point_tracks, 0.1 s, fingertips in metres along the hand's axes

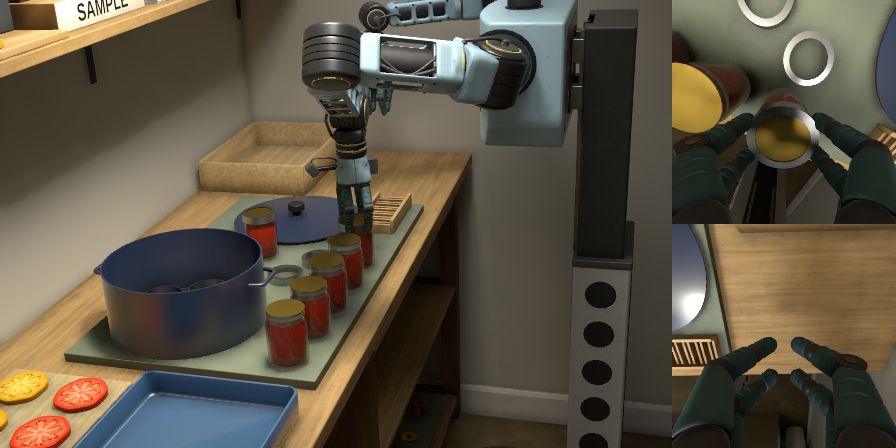R 104 -286 2249, 6 93 37, 31 -37 88, 13, tips 19 -14 131, 19 14 131, -19 14 131, -19 -14 131. L 38 -9 1807, 6 93 37, -15 -36 92, 52, tips 20 33 130, 19 -35 131, -19 -35 131, -19 33 131. Base. Camera 777, -6 -93 -37
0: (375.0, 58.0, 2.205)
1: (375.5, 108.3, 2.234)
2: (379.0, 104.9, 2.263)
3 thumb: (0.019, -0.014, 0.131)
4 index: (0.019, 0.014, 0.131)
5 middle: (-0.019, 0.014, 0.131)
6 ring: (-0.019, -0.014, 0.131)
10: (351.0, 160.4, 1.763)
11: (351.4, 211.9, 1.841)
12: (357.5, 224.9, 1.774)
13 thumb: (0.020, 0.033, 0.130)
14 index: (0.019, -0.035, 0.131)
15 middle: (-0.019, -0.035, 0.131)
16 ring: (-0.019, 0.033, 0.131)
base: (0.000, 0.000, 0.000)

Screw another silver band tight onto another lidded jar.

0: (374.8, 58.1, 2.205)
1: (375.3, 108.3, 2.235)
2: (378.8, 104.9, 2.263)
5 middle: (-0.019, 0.013, 0.131)
10: (351.3, 162.7, 1.763)
11: (352.9, 215.1, 1.835)
12: (356.2, 225.8, 1.782)
13 thumb: (0.019, 0.001, 0.118)
14 index: (0.020, 0.015, 0.106)
15 middle: (-0.018, 0.015, 0.107)
16 ring: (-0.018, -0.015, 0.107)
